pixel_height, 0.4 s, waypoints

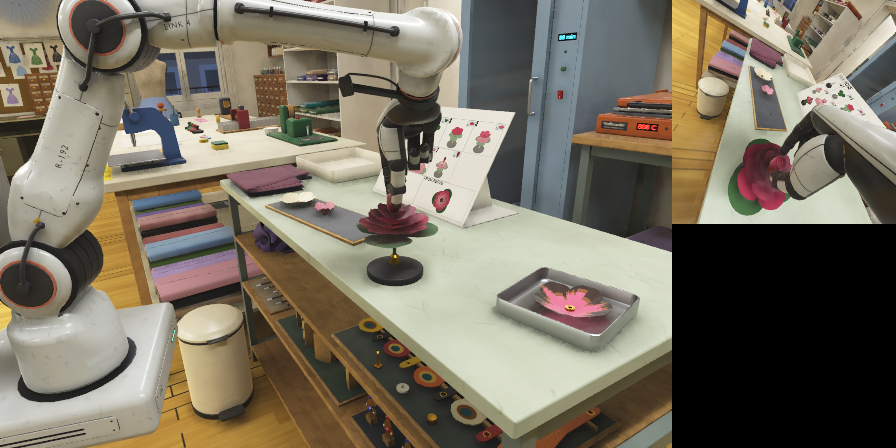R 95 231 793, -2 100 3, -4 -3 100, 18, tips 21 39 177, 22 94 179, 9 62 105, -14 57 94, -30 55 85. Base. Camera 398, -2 34 94, 100 6 0

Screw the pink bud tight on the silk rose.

R393192167503435501490t500506500i500492500m500500500r500500499l500500500 B500500500
